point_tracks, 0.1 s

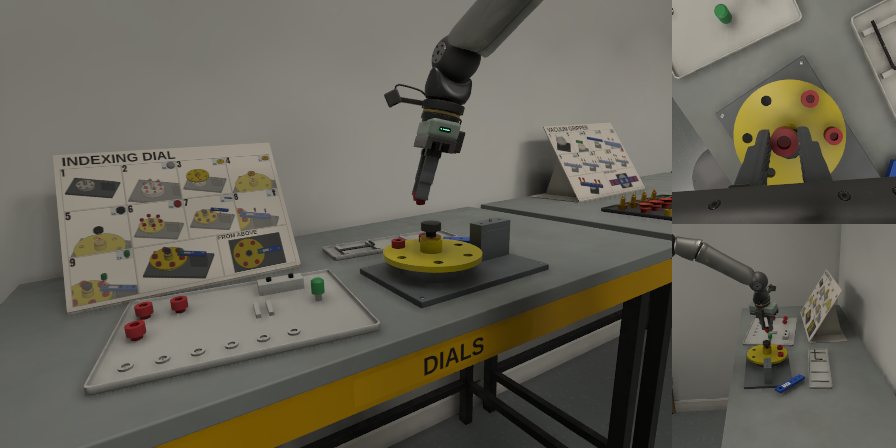R 150 -58 661, -21 95 22, 3 -22 98, 25. Camera 260, -6 -97 -22
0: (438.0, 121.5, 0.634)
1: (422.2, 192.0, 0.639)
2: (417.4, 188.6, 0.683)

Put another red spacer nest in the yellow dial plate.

0: (464.0, 133.2, 0.660)
1: (447.2, 199.8, 0.675)
2: (444.0, 198.1, 0.695)
